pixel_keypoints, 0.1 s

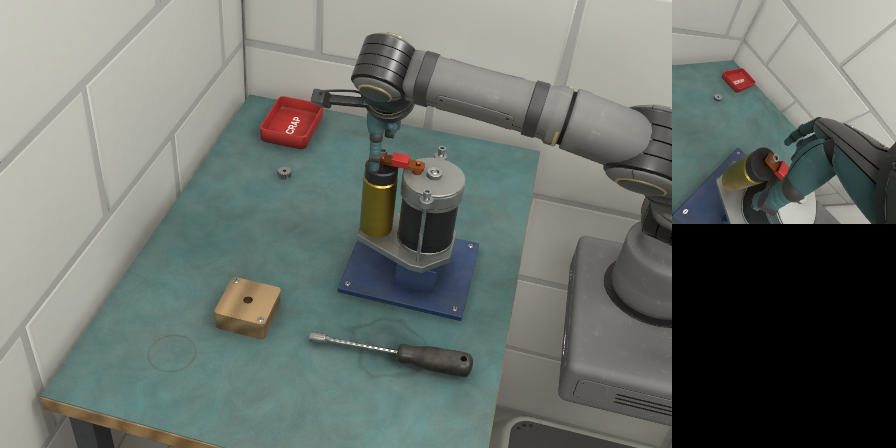R 64 -106 1148, -4 75 66, 28 -62 73, 49, tips 13 -3 104, 13 80 104, 5 37 63. Base. Camera 901, 4 -75 -66

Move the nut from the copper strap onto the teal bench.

R554273513543400518552370506t500513488i500488488m500500500 B500500500
